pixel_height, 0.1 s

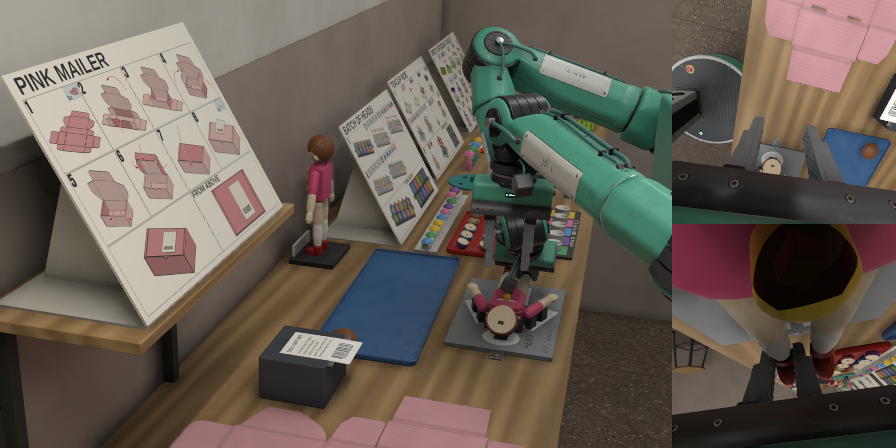R 389 728 1718, 21 71 67, -95 -1 31, 19. L 256 517 1272, 0 100 0, -97 0 24, 41. Base. Camera 773, 0 34 94, 100 -1 0

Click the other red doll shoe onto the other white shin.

R526273046500500500481 L506258256
